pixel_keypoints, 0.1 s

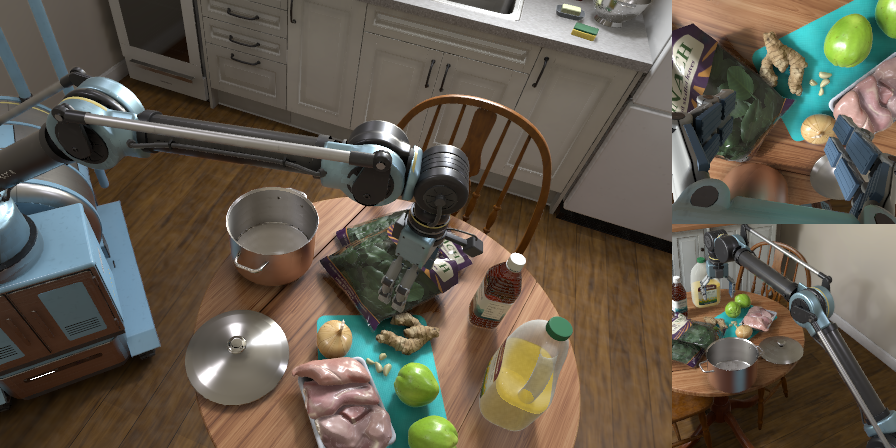R 131 104 863, -9 67 74, -56 58 -59, 105. Camera 888, 9 -66 -74

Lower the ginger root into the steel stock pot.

R594556533594581528564648531
